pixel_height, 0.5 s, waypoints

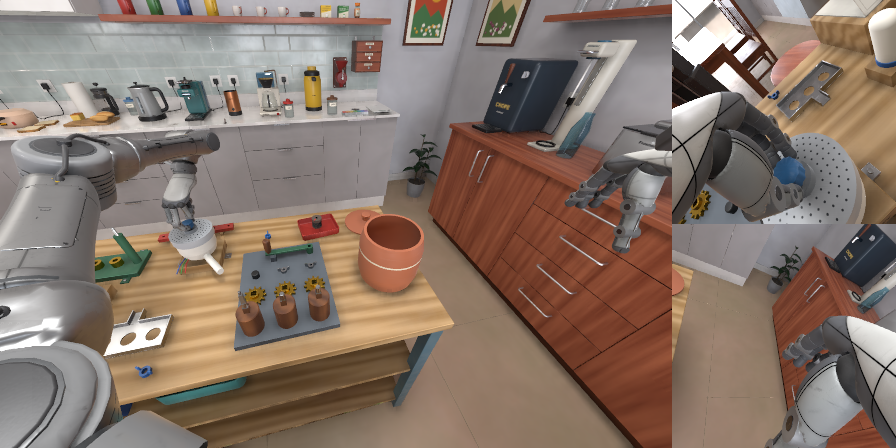R 434 236 310, 0 100 0, 31 0 95, 104, tips 9 -10 133, 25 112 135, 7 113 135, -11 113 131. L -462 442 568, 0 100 0, 1 0 100, 24, tips 15 -30 134, 26 -71 135, 7 -70 135, -12 -46 60. Base. Head 18 38. Camera 609, 0 62 78, 100 0 0

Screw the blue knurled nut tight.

R594219373500500500500 L186221168500486500505t499504499i500496500m500496500r500500500 B500500500
